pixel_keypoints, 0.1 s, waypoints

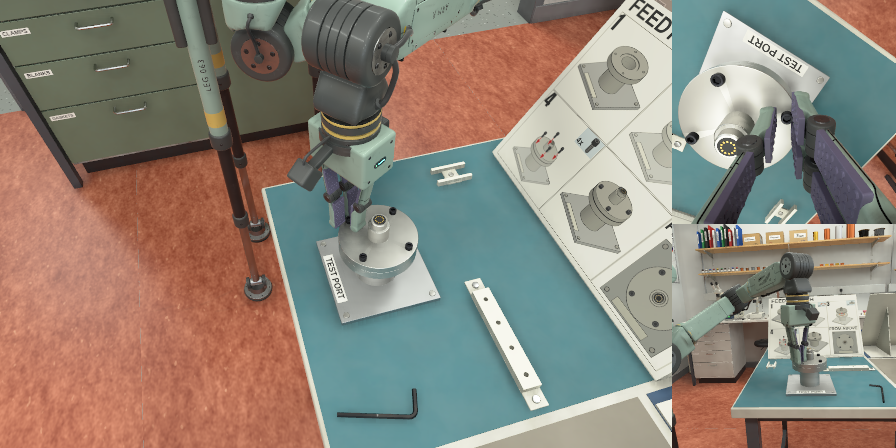R 19 -13 634, 2 62 78, -72 -54 45, 12. Base. Camera 591, -2 -63 -78

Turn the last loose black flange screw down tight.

R527369513534482511516464511 B500500500
